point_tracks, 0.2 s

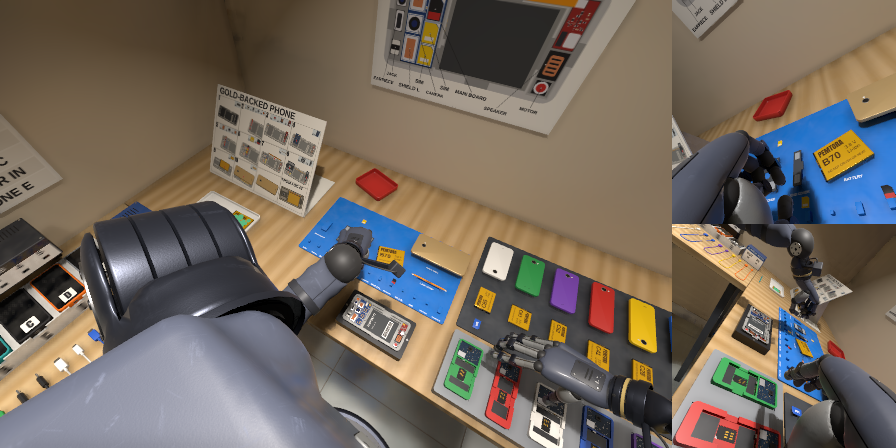R 361 294 568, -19 47 86, -70 -68 22, 96, tips 15 -12 123, 21 106 124, 4 106 125, -13 107 122, -28 104 102. L 70 82 763, 10 49 87, -23 86 -45, 4, tips 17 -33 105, 19 -60 106, 6 -43 73, -10 -40 66, -21 -39 59. Base. Head 51 51. Camera 716, 0 -63 -78
0: (577.5, 373.4, 0.464)
1: (547.3, 399.5, 0.555)
2: (497.1, 351.7, 0.581)
3: (0.015, -0.012, 0.123)
4: (0.021, 0.106, 0.124)
5: (0.004, 0.106, 0.125)
6: (-0.013, 0.107, 0.122)
7: (-0.028, 0.104, 0.102)
10: (360.8, 233.3, 0.659)
11: (361.2, 258.6, 0.758)
12: (362.9, 250.2, 0.768)
13: (0.017, -0.033, 0.105)
14: (0.019, -0.060, 0.106)
15: (0.006, -0.043, 0.073)
16: (-0.010, -0.040, 0.066)
17: (-0.021, -0.039, 0.059)
base: (0.000, 0.000, 0.000)
head: (0.898, 0.891)

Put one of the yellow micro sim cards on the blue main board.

0: (577.7, 373.3, 0.464)
1: (547.5, 399.4, 0.555)
2: (497.3, 351.6, 0.580)
10: (362.8, 225.2, 0.672)
11: (362.5, 251.8, 0.770)
12: (362.7, 242.7, 0.783)
13: (0.017, -0.031, 0.106)
14: (0.017, -0.062, 0.108)
15: (0.006, -0.043, 0.074)
head: (0.896, 0.891)
